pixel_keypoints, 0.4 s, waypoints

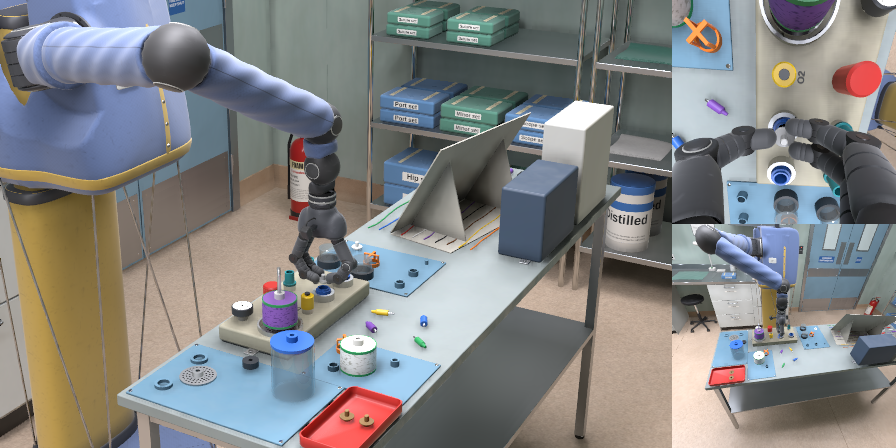R -29 123 2344, 0 93 38, -86 -19 47, 12, tips 0 -20 159, 15 11 160, -15 17 160. Base. Camera 1052, 0 -92 -38

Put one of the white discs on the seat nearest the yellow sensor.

R486511501490588502481585500t500502499i500499500m500496498 B500500500
